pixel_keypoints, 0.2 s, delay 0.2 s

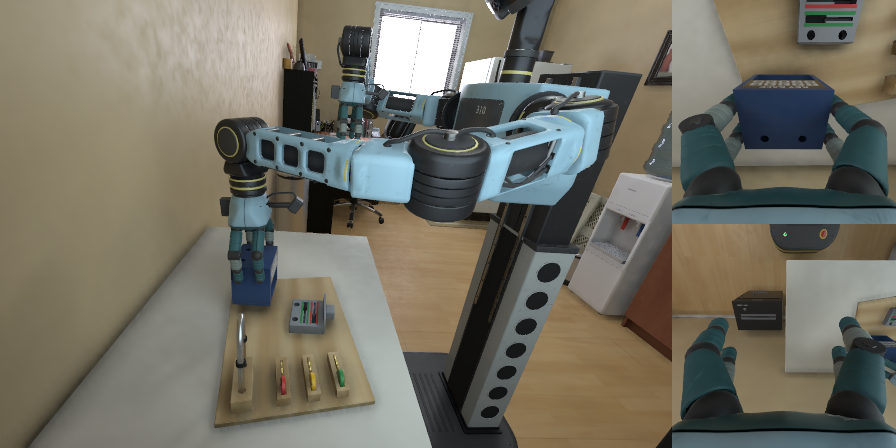R 31 -233 822, -9 91 39, 6 40 -91, 112, tips 19 -66 131, 19 66 131, -19 66 131, -19 -66 131. L -150 69 573, -2 92 40, 2 40 -92, 80, tips 19 47 131, 19 -48 131, -19 -48 132, -19 48 132. Base. Camera 394, 9 -91 -39

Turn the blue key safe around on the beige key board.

R515296500508364500513374500i500500500m500500500 L414467504415576516424541492t500477499i500536496m500535497r500465496 B500500500
